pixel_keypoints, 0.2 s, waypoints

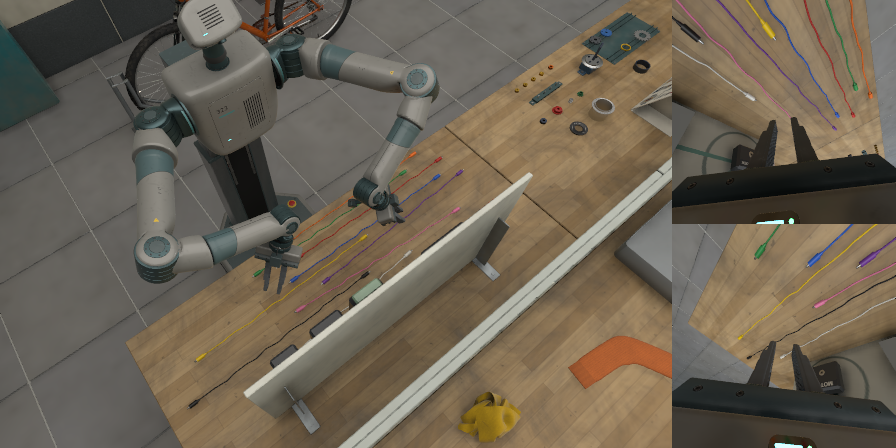R -194 195 1398, -20 79 57, 97 24 0, 30. L 217 -29 1546, 48 25 84, -14 -93 35, 26. Base. Camera 2341, -3 -48 -88

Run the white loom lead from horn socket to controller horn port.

R440582505425621500439631497 L546493501559493500564510500 B500500500
